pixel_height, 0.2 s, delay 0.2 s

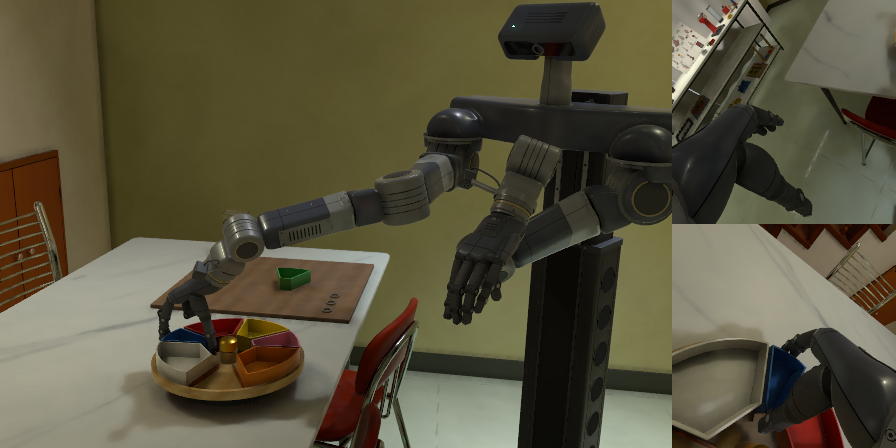R -277 551 1282, -1 100 -1, -93 -1 38, 90, tips 15 -6 125, 24 99 126, 6 99 125, -10 43 55, -22 41 51. L 215 384 1034, 0 100 0, 71 0 71, 96, tips 15 12 123, 21 -106 124, 4 -106 125, -12 -107 122, -28 -104 102. Base. Camera 627, 0 25 97, 100 -1 0

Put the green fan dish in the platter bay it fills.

R187336077500500500505t500498500i500502500m500503500r500498503l500499502 L474302243 B500500500
